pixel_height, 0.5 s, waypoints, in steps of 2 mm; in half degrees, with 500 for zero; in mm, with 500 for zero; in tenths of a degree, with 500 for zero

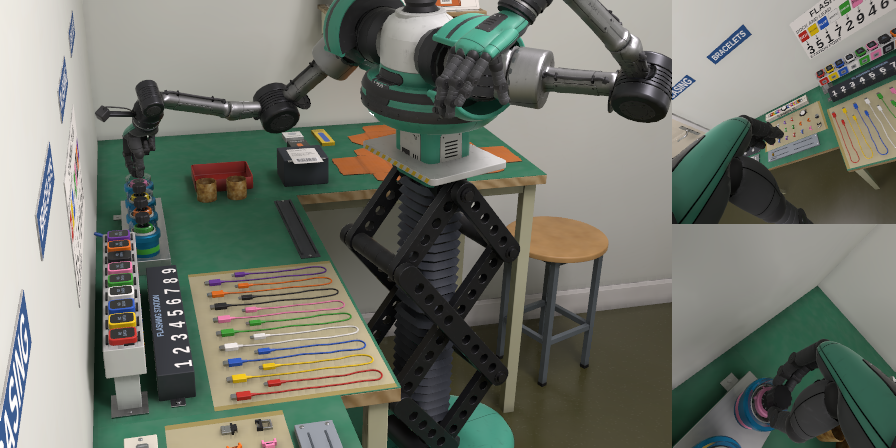R -465 709 1971, 0 100 0, -47 0 88, 23, tips 15 26 124, 24 63 125, 6 64 125, -10 43 56, -22 42 51. L 206 356 1292, 0 100 0, 88 0 48, 96, tips 15 12 123, 21 -106 124, 4 -106 125, -13 -107 122, -28 -104 102. Base. Camera 1634, 0 39 92, 100 0 0

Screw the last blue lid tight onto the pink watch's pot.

R136168463501507499499t500499500i500500500m500500500r500500500l500500500 L472101639500500500500 B500500500
